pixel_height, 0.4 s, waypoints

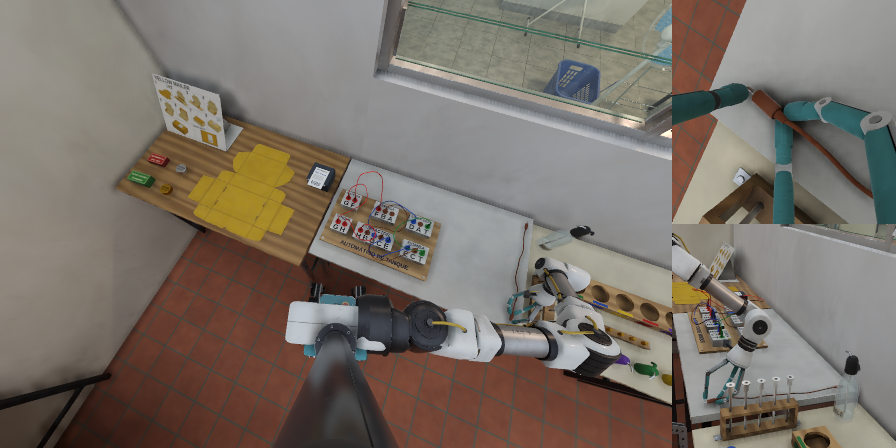R 765 1093 3, -18 89 -41, 37 45 81, 23, tips 0 -40 200, 6 3 200, -6 3 200. Base. Camera 1109, -1 93 36, 100 1 0

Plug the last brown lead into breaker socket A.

R512311018471500513499t500499499i500500500m500500500 B500501500
